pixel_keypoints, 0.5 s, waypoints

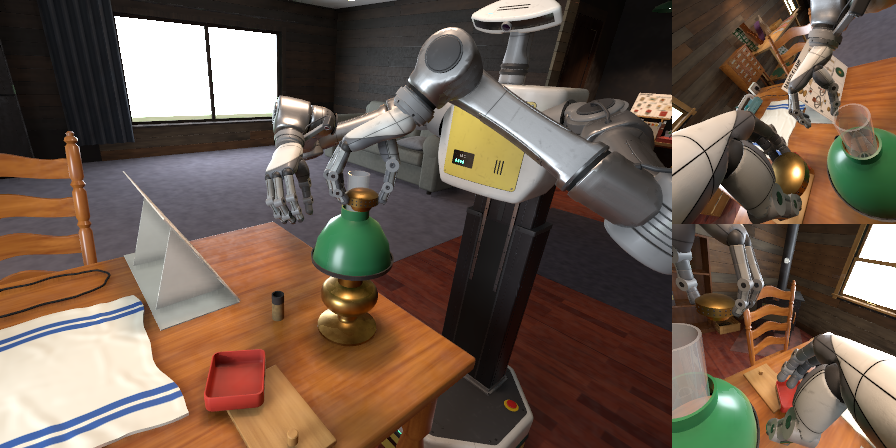R -68 -25 732, 29 94 16, -36 26 -89, 49, tips 13 18 134, 25 83 136, 7 83 135, -11 84 131. L 46 -51 606, -4 92 40, 99 8 -7, 50, tips 13 -19 134, 25 -85 136, 6 -85 135, -11 -79 132. Base. Camera 1317, 5 -92 -40

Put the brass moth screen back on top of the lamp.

R422451621456517574432528584t499500500i500500500r500500500 L526272584537380578507377576t501475495i499516497m501509498r500500500 B500500500
